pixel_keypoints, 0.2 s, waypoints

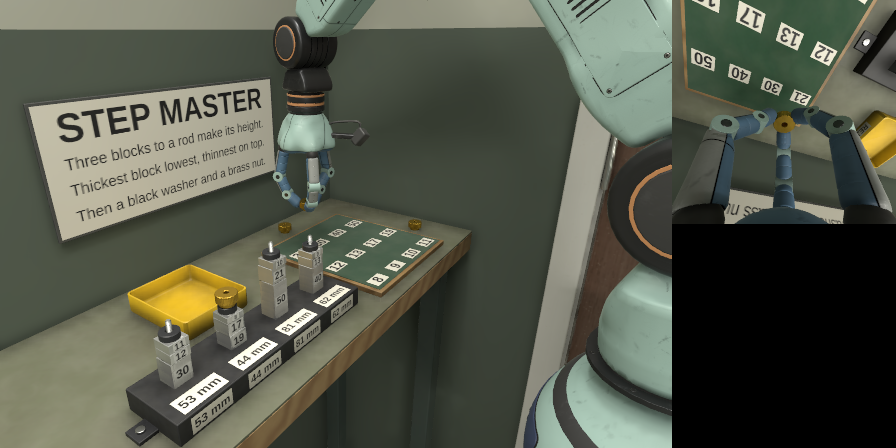R -50 -41 795, -1 92 39, -68 27 -68, 19, tips 0 -18 146, 15 9 146, -15 8 146. Base. Camera 354, -1 -92 -38

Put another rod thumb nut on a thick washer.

R468353447473460445468467450t500511495i485490492m515493492 B500500500
